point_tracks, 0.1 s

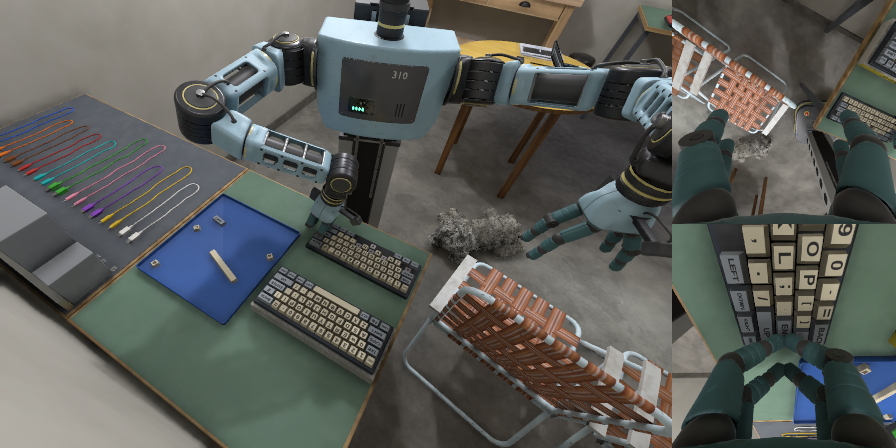R -46 6 828, -27 52 81, -50 64 -58, 0, tips 18 -6 130, 19 7 130, -19 5 130, -19 -5 130. L 392 43 501, -6 64 77, -99 -14 4, 112, tips 19 66 131, 19 -66 131, -19 -66 131, -19 66 131. Base. Camera 688, 6 -64 -77
0: (329.6, 199.8, 0.731)
1: (320.2, 222.9, 0.834)
2: (316.4, 227.6, 0.822)
3: (0.018, -0.006, 0.130)
4: (0.019, 0.007, 0.130)
5: (-0.019, 0.005, 0.130)
6: (-0.019, -0.005, 0.130)
10: (629.5, 198.2, 0.409)
11: (530.9, 243.2, 0.504)
12: (611.7, 254.3, 0.499)
13: (0.019, 0.066, 0.131)
14: (0.019, -0.066, 0.131)
15: (-0.019, -0.066, 0.131)
16: (-0.019, 0.066, 0.131)
base: (0.000, 0.000, 0.000)

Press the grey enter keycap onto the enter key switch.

0: (329.9, 198.5, 0.724)
1: (320.2, 221.4, 0.828)
2: (316.3, 226.2, 0.816)
3: (0.018, 0.008, 0.123)
4: (0.019, -0.017, 0.117)
5: (-0.019, -0.017, 0.117)
6: (-0.019, 0.017, 0.117)
10: (630.1, 199.6, 0.408)
11: (531.1, 244.4, 0.503)
12: (612.1, 255.4, 0.498)
